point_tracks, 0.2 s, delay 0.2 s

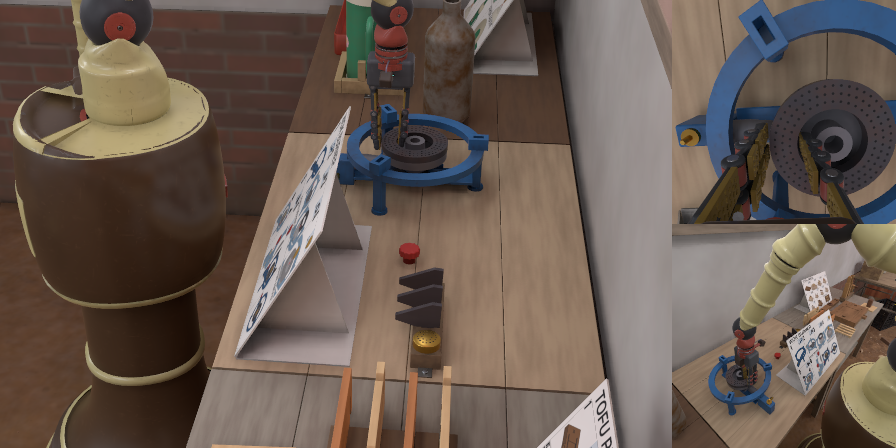R 110 -180 2136, 1 84 54, 99 6 -11, 35. Base. Camera 1130, -1 -84 -55
0: (389.6, 82.3, 2.071)
1: (375.4, 135.0, 2.138)
2: (401.9, 136.3, 2.133)
base: (0.000, 0.000, 0.000)

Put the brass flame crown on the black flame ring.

0: (391.3, 69.8, 2.034)
1: (369.8, 123.5, 2.104)
2: (410.5, 125.4, 2.095)
